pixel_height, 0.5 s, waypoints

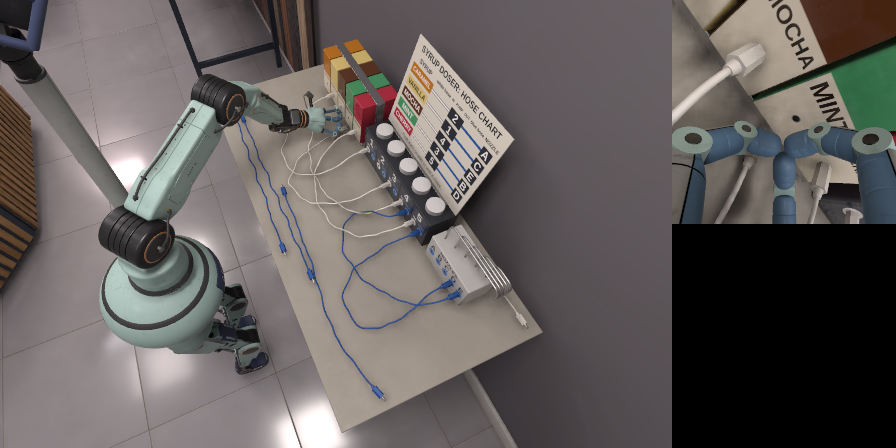R 11 1035 1025, 82 42 38, 55 -46 -70, 5, tips 0 -11 131, 8 4 131, -10 6 131. Base. Camera 1086, 0 87 49, 100 1 0

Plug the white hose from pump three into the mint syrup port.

R344118053500500500495t500501501i501501502m500499502 B500500500
